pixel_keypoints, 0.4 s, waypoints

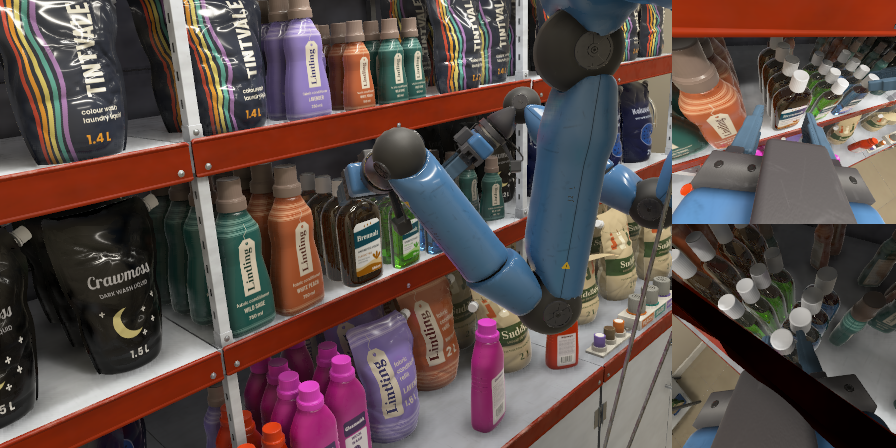R 226 -98 1317, -71 66 27, 10 -29 95, 35. L 43 -52 1069, -20 20 96, 96 -15 24, 56. Base. Camera 810, -8 -96 -28

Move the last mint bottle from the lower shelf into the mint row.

R645374500603436496602427504 L541426501543451501503460501 B501500500
